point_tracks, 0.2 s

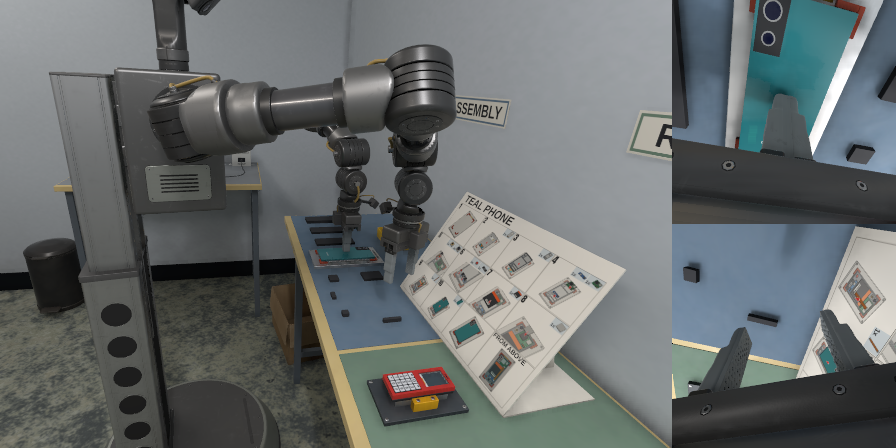R 147 113 852, -7 94 34, 75 -17 64, 67. L 31 70 1119, -6 93 35, 23 36 -91, 0. Base. Camera 500, 6 -93 -35
0: (406.0, 223.2, 0.811)
1: (386.2, 276.9, 0.825)
2: (410.4, 267.3, 0.880)
10: (347.9, 208.5, 1.077)
11: (346.1, 247.4, 1.110)
12: (344.4, 244.7, 1.128)
base: (0.000, 0.000, 0.000)

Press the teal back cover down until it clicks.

0: (405.9, 223.4, 0.811)
1: (386.2, 277.1, 0.824)
2: (410.3, 267.5, 0.879)
10: (348.0, 208.4, 1.076)
11: (346.2, 247.3, 1.110)
12: (344.5, 244.5, 1.128)
